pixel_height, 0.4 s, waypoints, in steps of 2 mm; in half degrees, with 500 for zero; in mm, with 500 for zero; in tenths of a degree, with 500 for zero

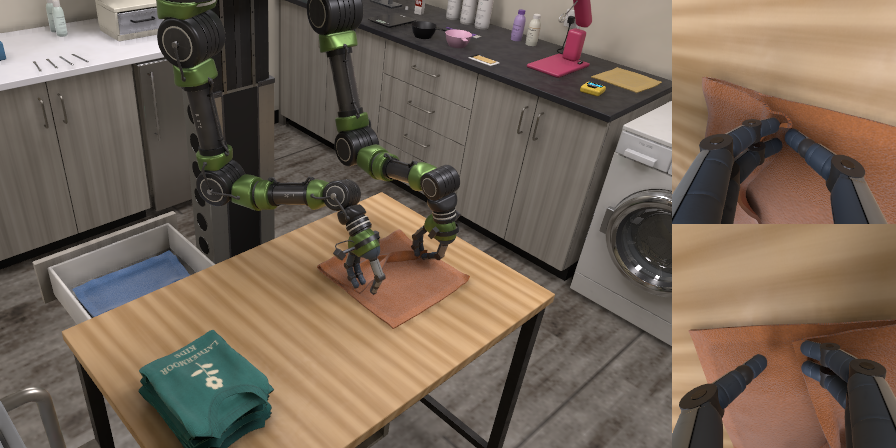R 125 996 1222, 12 98 -13, -63 18 75, 34, tips 0 -26 145, 12 25 147, -12 25 147. L 287 1006 1380, -26 92 30, 67 39 -63, 3, tips 0 10 146, 12 -13 147, -12 -8 147. Base. Camera 1851, 3 56 83, 100 -5 0

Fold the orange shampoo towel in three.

R365283428500500500499t500499500i500501500m500500500 L422251422501500501497t500498499i500507500m500508500 B500500500
